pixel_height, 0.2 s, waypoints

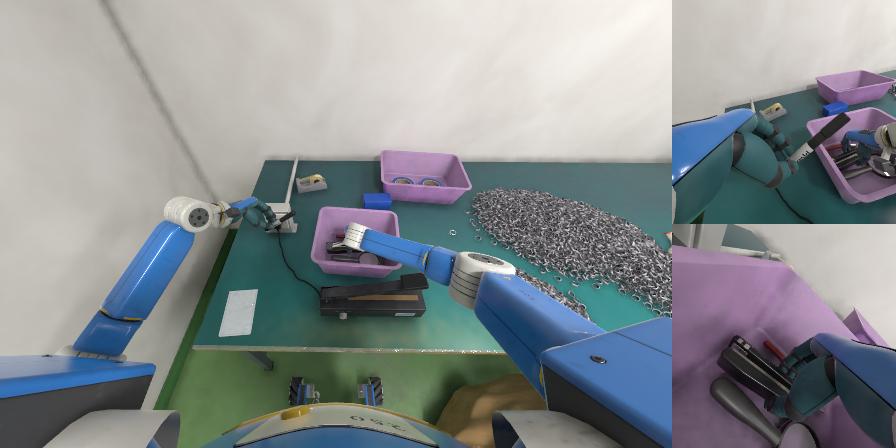R 52 719 511, 0 100 0, 4 0 100, 31, tips 15 22 124, 22 67 125, 5 68 124. L -193 502 439, 57 82 0, 0 0 -100, 6, tips 17 -37 123, 23 -57 124, 5 -59 124. Base. Head 0 49. Camera 755, 0 75 66, 100 0 0

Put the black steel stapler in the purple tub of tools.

R348246034500500500485t502522495i499484495m500492497 L270223252500500500494t506468483i496522488m500509496 B500500500
